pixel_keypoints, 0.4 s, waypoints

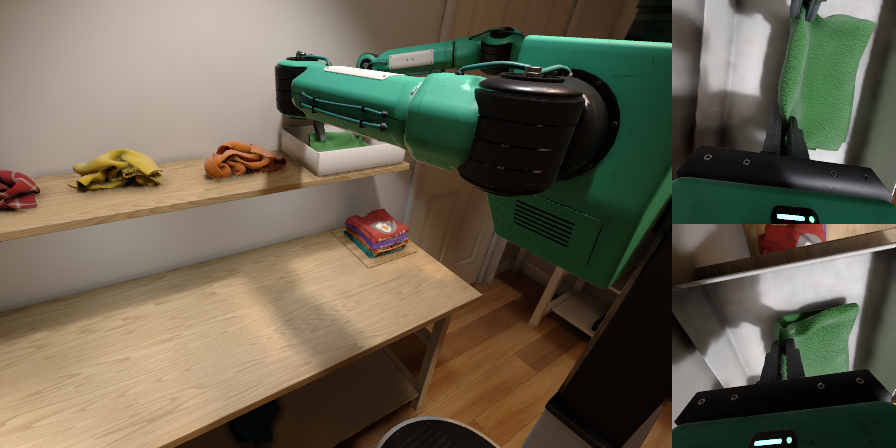R 71 -317 1154, -17 87 46, 52 47 -71, 7. L -49 -284 1090, 19 75 63, 50 48 -72, 9. Base. Camera 757, 7 -86 -51

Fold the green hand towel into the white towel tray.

R530309489521363486524364493 L479316487488371492486369485 B518500500
